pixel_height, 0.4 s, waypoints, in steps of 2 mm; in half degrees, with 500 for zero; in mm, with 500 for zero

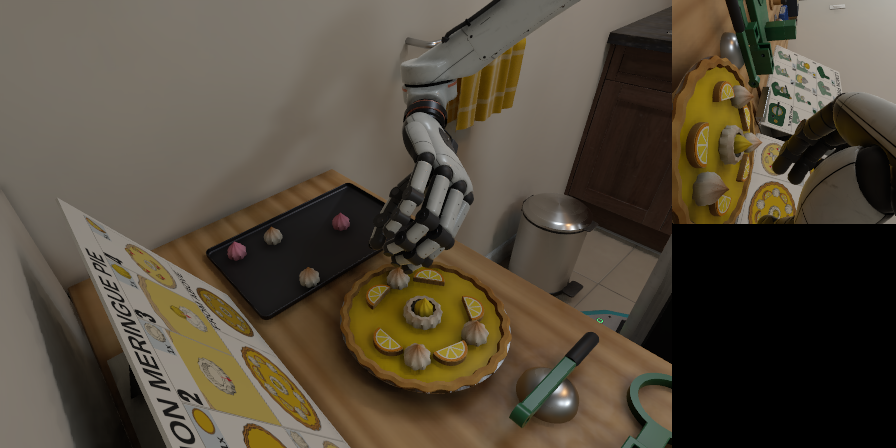R 60 393 462, -61 63 -48, 49 -18 -85, 47, tips 21 32 177, 30 101 178, 6 101 178, -18 101 173, -40 105 155. Camera 1370, -3 60 80, 100 6 0

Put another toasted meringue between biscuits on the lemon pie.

R312214483500538501501t500500500i499500500m500500500r500500500l500500500
